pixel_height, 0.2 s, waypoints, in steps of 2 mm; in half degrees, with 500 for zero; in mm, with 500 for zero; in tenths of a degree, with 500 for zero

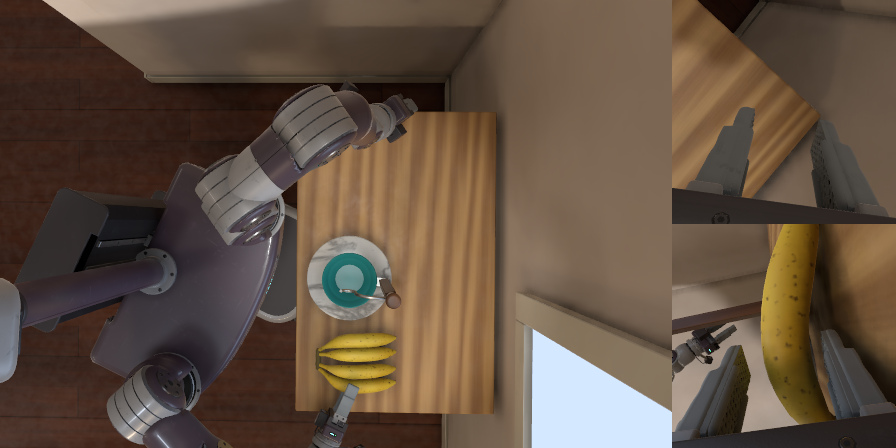R -1 1325 -407, 42 13 90, -5 99 -12, 55. L 105 1166 229, 40 87 28, 72 -49 49, 44. Base. Camera 2172, -3 100 -1, 100 3 0

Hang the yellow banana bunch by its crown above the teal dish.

R353381422500500500500 L400113503500500500500 B500500500
